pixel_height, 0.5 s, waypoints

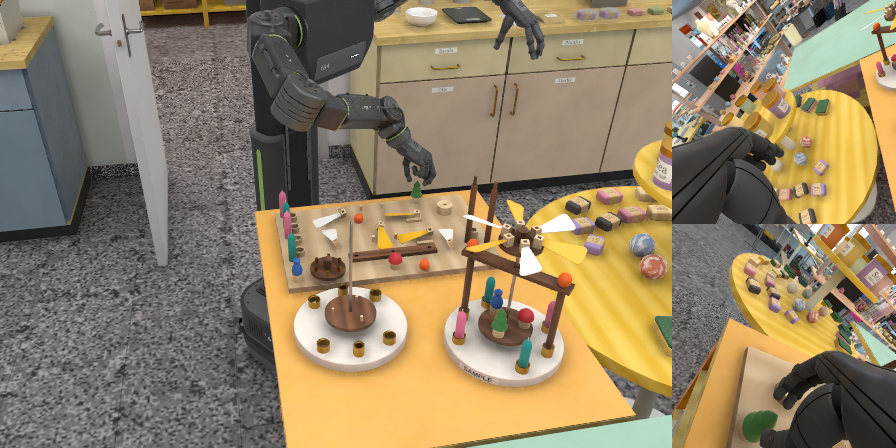R 205 825 1440, 0 100 0, 96 0 -29, 28, tips 12 19 104, 20 60 105, 5 59 105, -8 34 56, -18 33 50. L 423 509 1500, 0 100 0, -74 0 67, 81, tips 13 10 103, 18 -89 104, 3 -90 105, -11 -90 102, -24 -88 86. Base. Camera 909, 0 56 83, 100 1 0

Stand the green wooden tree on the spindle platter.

R416183070499500499500t500500500i500499500m500499499r500499499l500500500 L514049401 B500500500
